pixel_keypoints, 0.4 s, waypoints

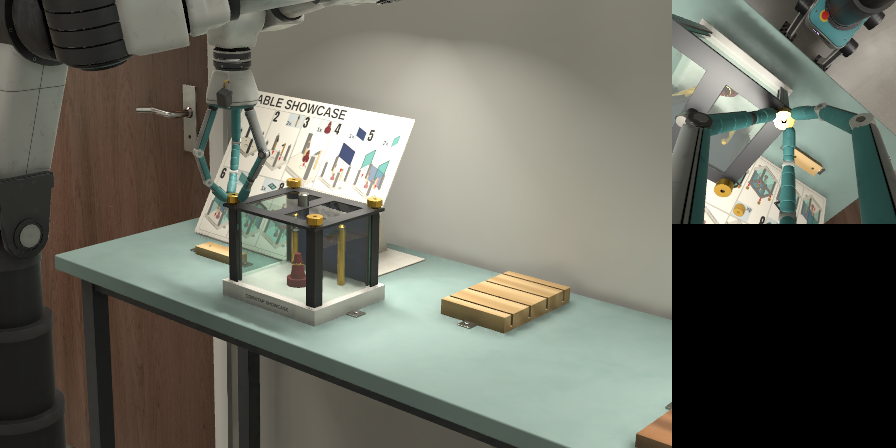R -165 -49 1802, -2 96 29, -83 -17 53, 18, tips 0 -16 198, 15 7 198, -8 12 198. Base. Camera 637, 1 -96 -28

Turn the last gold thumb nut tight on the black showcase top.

R397343499408455498387449500t500497500i502502500m497500500 B500500500
